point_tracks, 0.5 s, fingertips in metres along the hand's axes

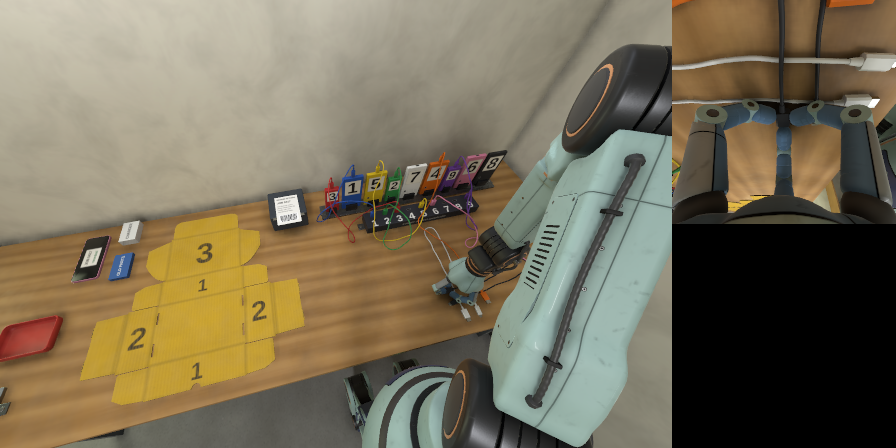R 323 198 750, -16 61 78, -31 72 -62, 17, tips 0 -18 132, 14 8 130, -14 8 131. Base. Camera 1509, 0 -58 -82
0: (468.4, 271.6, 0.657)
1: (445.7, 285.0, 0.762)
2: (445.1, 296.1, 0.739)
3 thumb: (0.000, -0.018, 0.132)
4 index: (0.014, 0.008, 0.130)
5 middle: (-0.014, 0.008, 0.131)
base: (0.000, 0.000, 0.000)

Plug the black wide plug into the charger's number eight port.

0: (473.0, 267.2, 0.635)
1: (448.1, 283.4, 0.736)
2: (447.8, 290.1, 0.722)
3 thumb: (0.000, -0.013, 0.130)
4 index: (0.010, 0.005, 0.129)
5 middle: (-0.011, 0.007, 0.131)
